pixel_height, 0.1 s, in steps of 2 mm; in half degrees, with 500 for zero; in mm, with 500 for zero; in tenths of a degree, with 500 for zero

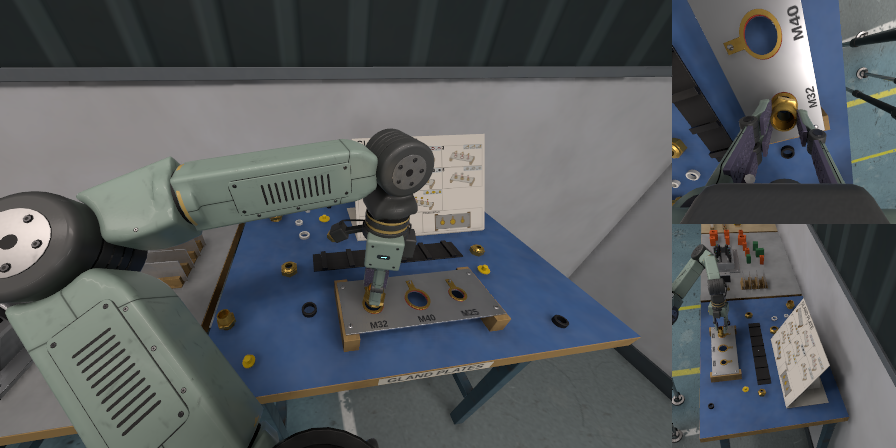R 75 347 275, 0 100 0, -17 0 -99, 30. Base. Camera 1324, 0 58 81, 100 0 0

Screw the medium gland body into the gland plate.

R374290484500500500490 B500500500
